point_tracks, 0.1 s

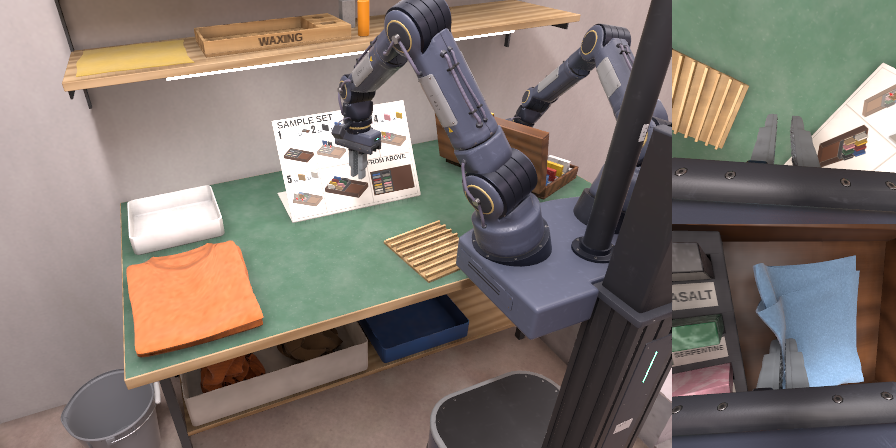R 574 -232 1709, -27 72 64, -63 -63 44, 3. L 57 -133 1282, 3 83 55, -78 -33 54, 14. Base. Camera 1614, -4 -84 -55
0: (518.9, 126.5, 1.632)
1: (503.9, 157.7, 1.704)
2: (498.6, 153.9, 1.714)
10: (356.8, 128.0, 1.215)
11: (351.9, 169.8, 1.291)
12: (362.4, 173.3, 1.273)
base: (0.000, 0.000, 0.000)

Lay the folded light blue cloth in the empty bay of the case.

0: (518.9, 126.4, 1.633)
1: (505.2, 158.6, 1.702)
2: (497.4, 153.0, 1.717)
10: (357.0, 127.9, 1.215)
11: (352.0, 169.8, 1.290)
12: (362.4, 173.3, 1.272)
